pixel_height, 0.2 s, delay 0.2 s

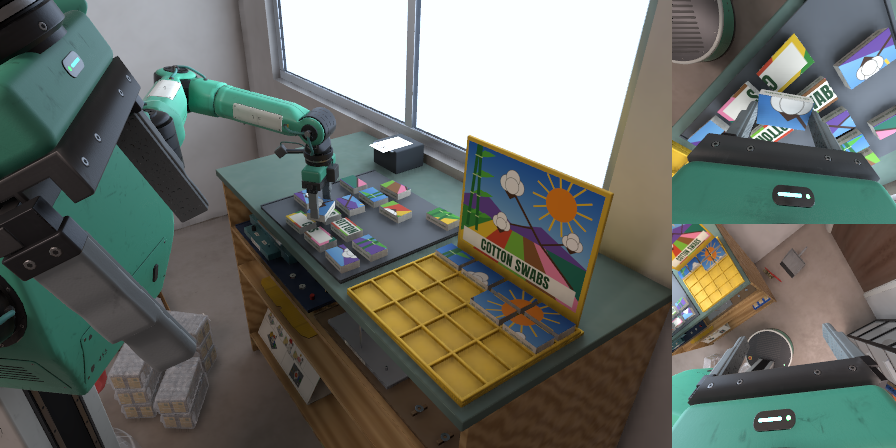R -94 153 225, 37 92 13, 15 8 -98, 110. L -65 600 1099, -2 100 5, 33 -4 94, 74. Base. Camera 673, -2 51 86, 100 5 0

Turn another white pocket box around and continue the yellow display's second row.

R174258520500500500500 L352217073504567501498 B500500500
